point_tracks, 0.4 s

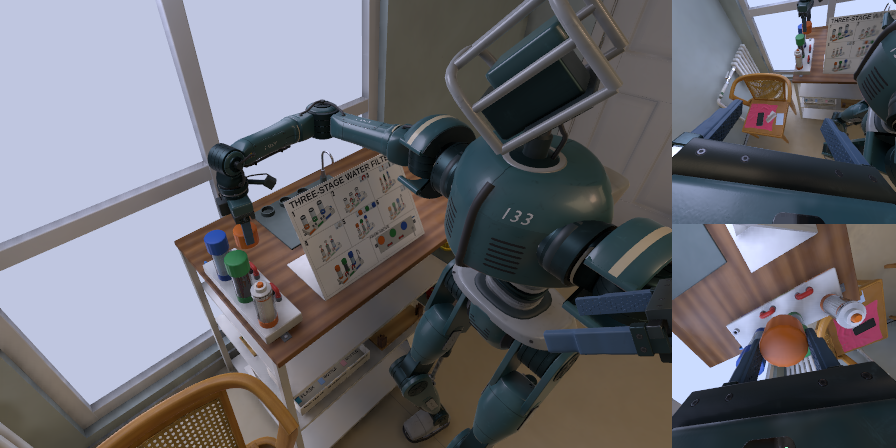R -227 20 998, 5 76 65, 46 56 -69, 58. L 259 105 430, -67 24 70, 69 -14 71, 110. Base. Camera 882, -4 -77 -64
0: (234.1, 192.0, 0.920)
1: (239.8, 222.1, 1.025)
2: (249.2, 240.0, 0.971)
10: (726.4, 311.8, 0.346)
11: (589.1, 303.7, 0.476)
12: (557.2, 341.7, 0.384)
base: (0.000, 0.000, 0.000)

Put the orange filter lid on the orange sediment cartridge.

0: (239.2, 221.2, 0.846)
1: (239.1, 253.9, 0.942)
2: (260.0, 268.1, 0.904)
10: (726.7, 311.6, 0.346)
11: (589.3, 303.5, 0.476)
12: (557.6, 341.5, 0.383)
